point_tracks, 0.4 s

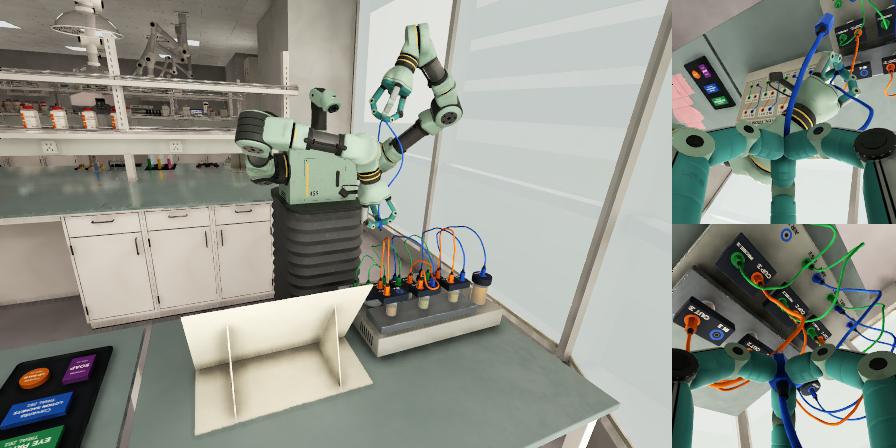R 132 1 975, 25 82 52, 72 -51 46, 8, tips 0 -14 131, 9 5 132, -10 6 131. L 132 -300 943, -40 91 10, 77 28 57, 0, tips 0 7 133, 7 -4 133, -7 -4 134. Base. Camera 658, 4 -94 -33
0: (371.7, 188.0, 0.913)
1: (376.2, 225.6, 0.969)
2: (382.4, 220.8, 0.982)
3: (0.000, -0.014, 0.131)
4: (0.009, 0.005, 0.132)
5: (-0.010, 0.006, 0.131)
10: (398.4, 79.0, 0.931)
11: (383.1, 120.4, 0.948)
12: (378.3, 117.1, 0.937)
13: (0.000, 0.007, 0.133)
14: (0.007, -0.004, 0.133)
15: (-0.007, -0.004, 0.134)
base: (0.000, 0.000, 0.000)

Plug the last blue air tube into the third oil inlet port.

0: (390.8, 211.2, 0.884)
1: (388.8, 250.9, 0.930)
2: (392.3, 247.8, 0.944)
3: (0.000, 0.001, 0.118)
4: (-0.007, -0.008, 0.117)
5: (0.009, -0.002, 0.116)
10: (415.6, 113.6, 0.955)
11: (402.2, 154.2, 0.976)
12: (394.8, 149.6, 0.956)
13: (0.000, -0.010, 0.119)
14: (-0.015, 0.009, 0.111)
15: (0.015, 0.009, 0.111)
